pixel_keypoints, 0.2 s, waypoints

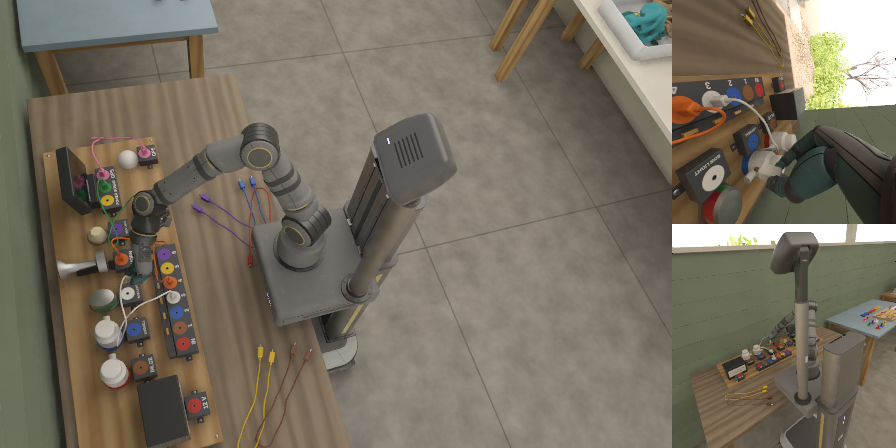R -523 139 1431, -65 53 55, 38 85 -38, 3, tips 13 27 104, 13 49 106, 6 37 53. Base. Camera 1556, 17 -46 -87

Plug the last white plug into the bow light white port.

R321559541292585529293593531t501517493i503483493m500500500 B500501500
